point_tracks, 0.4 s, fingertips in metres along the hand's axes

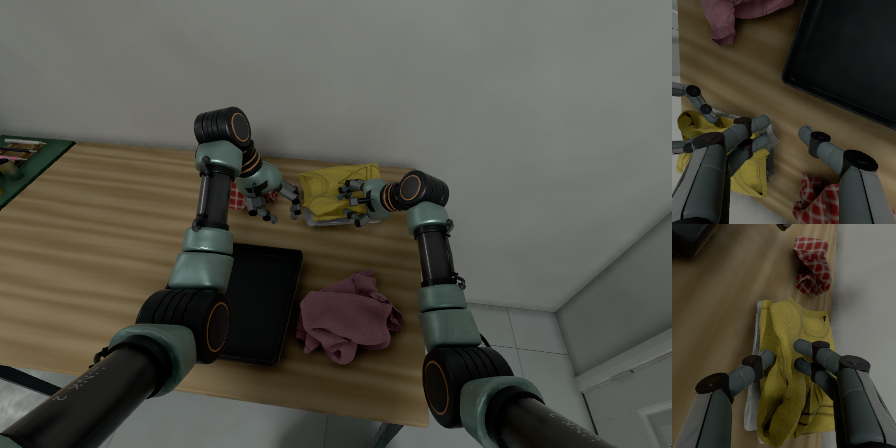R 27 -49 779, -57 4 82, -16 -98 -7, 21, tips 0 -20 145, 12 19 147, -12 19 147. L -121 -22 719, 30 59 75, -94 32 13, 31, tips 0 25 146, 12 -23 147, -12 -23 147. Base. Head 0 49. Camera 1442, 0 -66 -75
0: (379.6, 198.0, 0.681)
1: (347.3, 211.3, 0.781)
2: (344.6, 194.5, 0.778)
3 thumb: (0.000, -0.020, 0.145)
4 index: (0.012, 0.019, 0.147)
5 middle: (-0.012, 0.019, 0.147)
10: (255.4, 176.2, 0.629)
11: (271.3, 216.8, 0.723)
12: (292.0, 209.5, 0.716)
13 thumb: (0.000, 0.025, 0.146)
14 index: (0.012, -0.023, 0.147)
15 middle: (-0.012, -0.023, 0.147)
base: (0.000, 0.000, 0.000)
head: (-0.001, 0.851)

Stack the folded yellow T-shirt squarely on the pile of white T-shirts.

0: (387.6, 195.9, 0.659)
1: (355.3, 212.6, 0.760)
2: (352.2, 195.5, 0.759)
3 thumb: (0.000, -0.019, 0.145)
4 index: (0.012, 0.018, 0.146)
5 middle: (-0.012, 0.018, 0.147)
10: (255.4, 176.1, 0.629)
11: (271.3, 216.8, 0.723)
12: (292.0, 209.5, 0.716)
13 thumb: (0.000, 0.024, 0.146)
14 index: (0.012, -0.023, 0.146)
15 middle: (-0.012, -0.024, 0.147)
